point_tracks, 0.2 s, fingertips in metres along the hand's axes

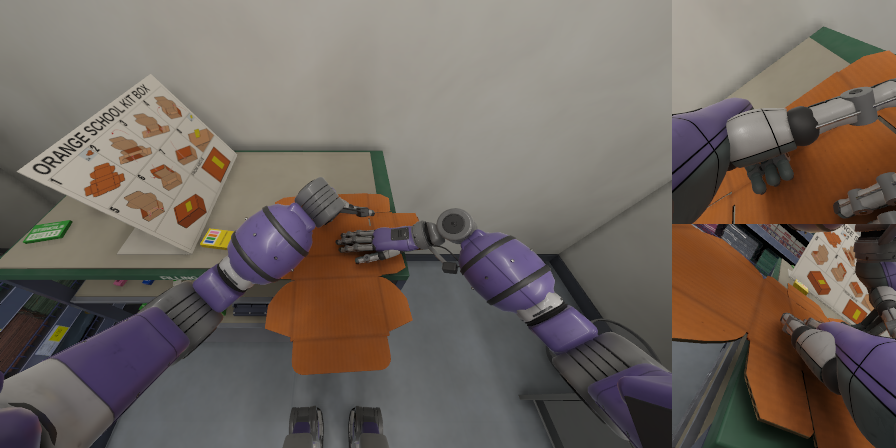R 102 96 604, -25 55 80, -95 -28 -11, 30, tips 55 104 74, 27 143 97, 4 154 101, -18 145 97. L -20 -16 621, 0 56 83, 5 83 -56, 10, tips 120 -12 55, 20 -36 107, 5 -37 105, -10 -35 101. Base. Head 0 52. Camera 1384, 0 -62 -79
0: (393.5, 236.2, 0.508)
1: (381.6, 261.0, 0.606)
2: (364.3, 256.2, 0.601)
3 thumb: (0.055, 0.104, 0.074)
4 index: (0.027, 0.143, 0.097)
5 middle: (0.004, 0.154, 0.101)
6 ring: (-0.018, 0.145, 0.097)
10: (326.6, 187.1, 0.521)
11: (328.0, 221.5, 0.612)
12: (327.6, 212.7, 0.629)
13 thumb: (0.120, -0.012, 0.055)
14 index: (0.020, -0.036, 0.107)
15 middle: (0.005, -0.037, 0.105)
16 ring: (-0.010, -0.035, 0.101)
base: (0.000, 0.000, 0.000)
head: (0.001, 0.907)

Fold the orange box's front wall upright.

0: (390.0, 240.3, 0.517)
1: (380.0, 264.7, 0.613)
2: (367.7, 262.1, 0.611)
3 thumb: (0.056, 0.104, 0.075)
4 index: (0.028, 0.139, 0.101)
5 middle: (0.006, 0.126, 0.123)
6 ring: (-0.017, 0.144, 0.099)
10: (326.6, 166.6, 0.537)
11: (328.0, 203.1, 0.628)
12: (327.6, 195.0, 0.645)
15 middle: (0.005, -0.038, 0.105)
16 ring: (-0.010, -0.036, 0.102)
head: (0.003, 0.905)
